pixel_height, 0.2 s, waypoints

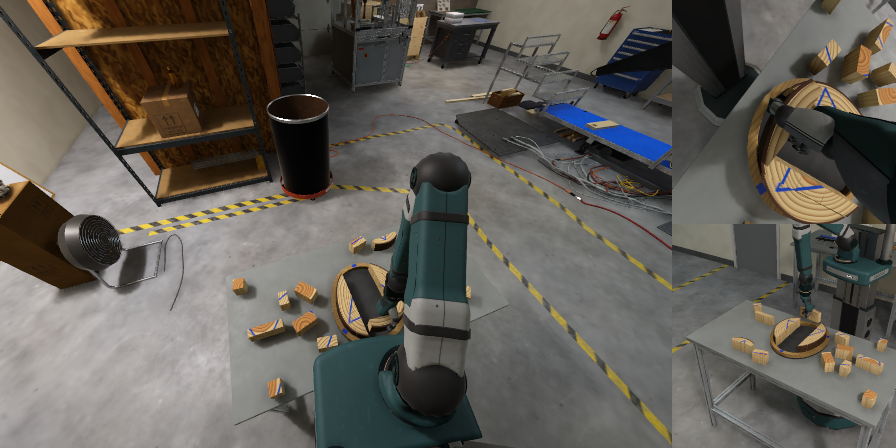R 224 857 311, 59 80 12, -78 60 -15, 0, tips 70 80 80, 23 52 77, 5 52 79. Base. Camera 976, 0 76 65, 100 0 0

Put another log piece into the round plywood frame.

R393310118500490500500t489505498i500500500m500501500 B500500500
